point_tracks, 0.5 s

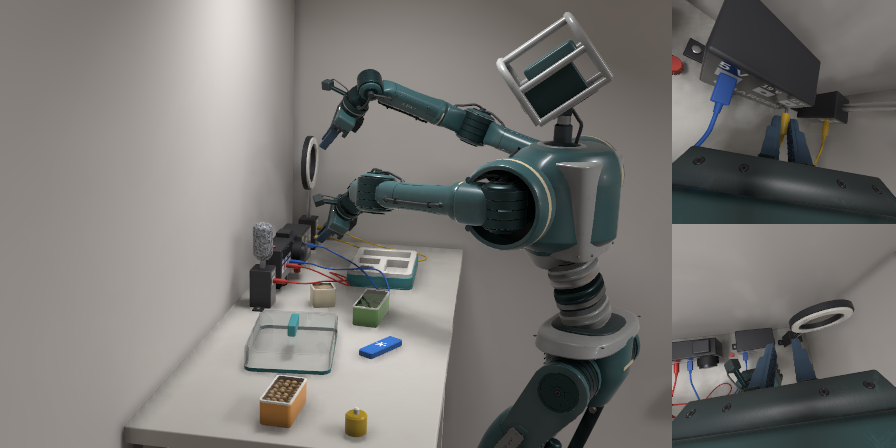R -26 -216 2219, -52 60 60, 18 -61 77, 22. L -38 31 2305, -49 53 69, 15 -73 67, 11. Base. Camera 666, 2 -97 -25
0: (349.7, 108.6, 2.146)
1: (323.4, 144.5, 2.202)
2: (326.6, 135.7, 2.235)
10: (343.2, 210.4, 2.222)
11: (322.0, 230.3, 2.315)
12: (320.1, 238.7, 2.294)
base: (0.000, 0.000, 0.000)

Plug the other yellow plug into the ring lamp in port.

10: (341.9, 210.6, 2.224)
11: (320.4, 231.9, 2.314)
12: (319.1, 237.5, 2.300)
